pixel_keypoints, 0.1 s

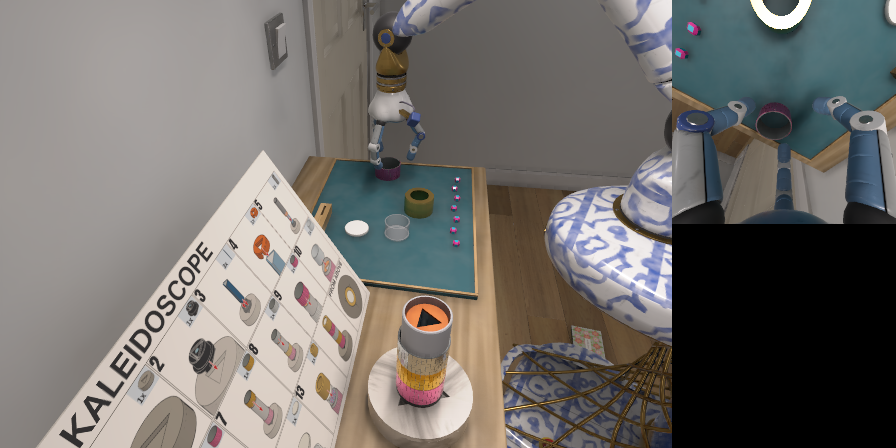R 119 -154 950, 5 80 60, -99 -3 12, 74, tips 0 -45 146, 39 23 147, -39 23 146. Base. Camera 1364, -5 -79 -61

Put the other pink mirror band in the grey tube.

R553315536574390534529390534i500500500m500500500 B500500500
